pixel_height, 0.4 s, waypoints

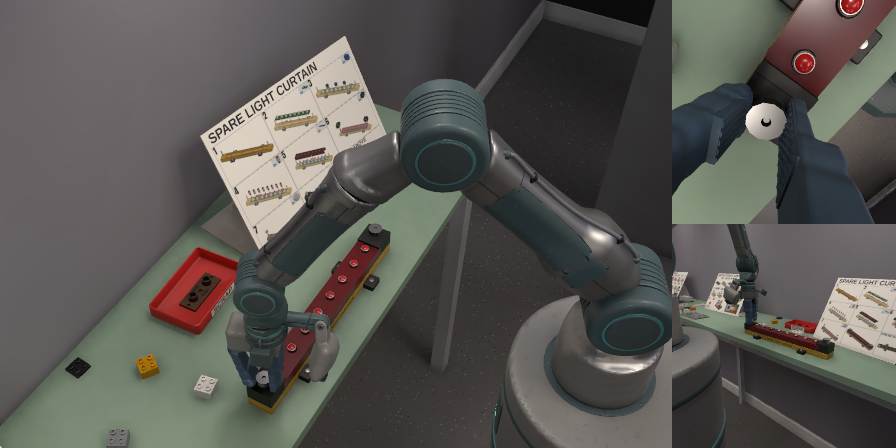R -110 1210 827, 1 100 1, 99 -1 -17, 24. Base. Camera 1276, 0 71 70, 100 0 0

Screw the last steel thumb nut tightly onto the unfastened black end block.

R266384066500606502476 B501500500
